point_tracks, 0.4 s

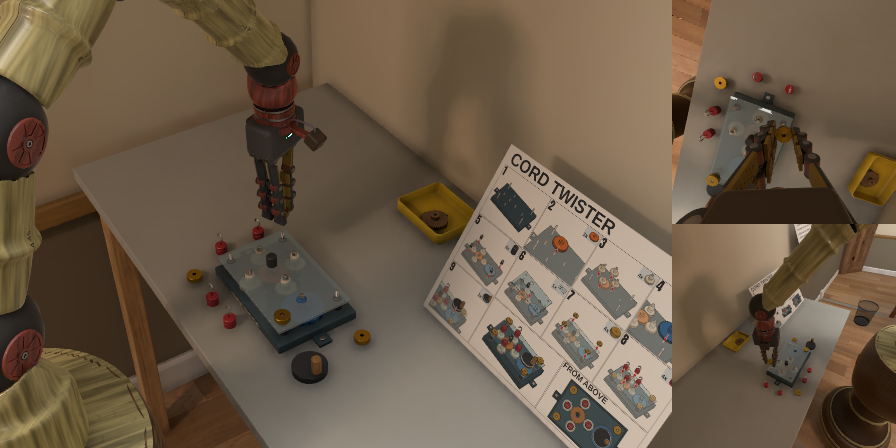R -92 -31 1487, 1 77 64, 56 -54 63, 24. Base. Camera 1034, -1 -77 -64
0: (275.6, 145.3, 1.410)
1: (271.6, 211.4, 1.473)
2: (287.4, 197.6, 1.501)
base: (0.000, 0.000, 0.000)

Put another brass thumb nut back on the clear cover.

0: (276.2, 154.1, 1.419)
1: (276.6, 215.8, 1.489)
2: (283.3, 209.2, 1.502)
